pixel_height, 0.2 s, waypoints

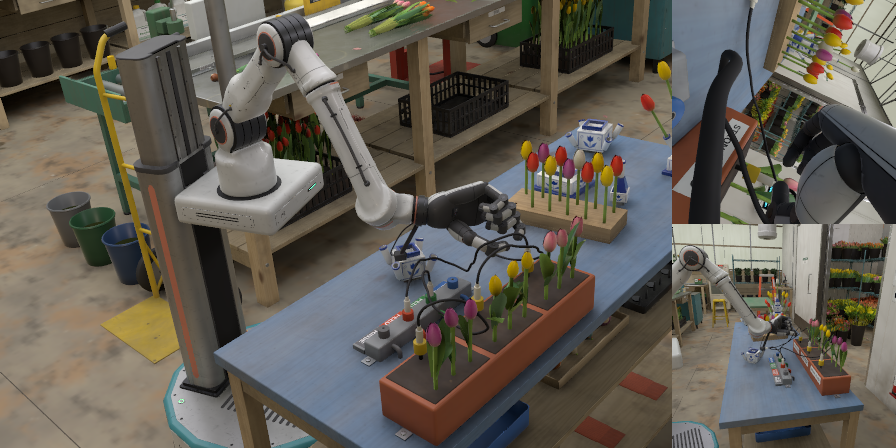R 281 839 1411, 70 22 -68, 71 -4 71, 12, tips 24 43 154, 25 90 156, 9 62 105, -14 57 94, -30 55 84. Base. Camera 997, -5 47 88, 99 11 0

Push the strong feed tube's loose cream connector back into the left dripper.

R504228182500500500499t500500500i500500500m500500500r500500500l501500500 B500500500
